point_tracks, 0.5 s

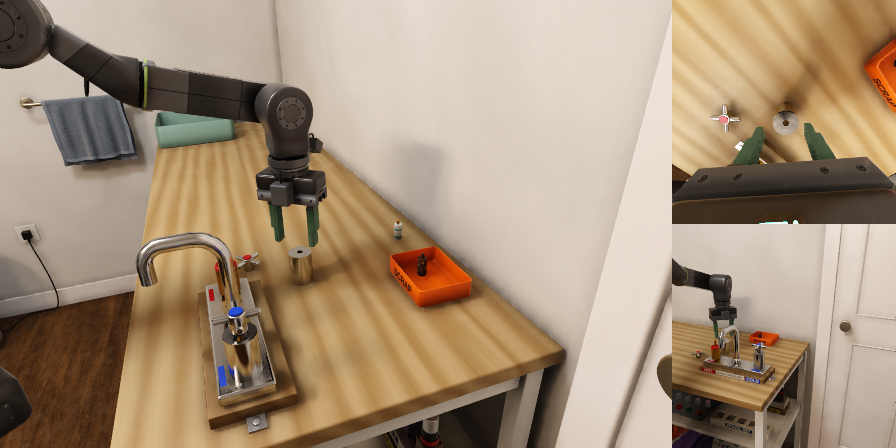R -72 22 761, 4 90 44, 93 12 -34, 56. Camera 1262, -5 -90 -44
0: (289.1, 171.7, 0.709)
1: (276.3, 232.5, 0.774)
2: (314.6, 238.1, 0.748)

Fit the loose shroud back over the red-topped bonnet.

0: (291.1, 177.0, 0.713)
1: (278.7, 236.7, 0.780)
2: (316.6, 242.5, 0.753)
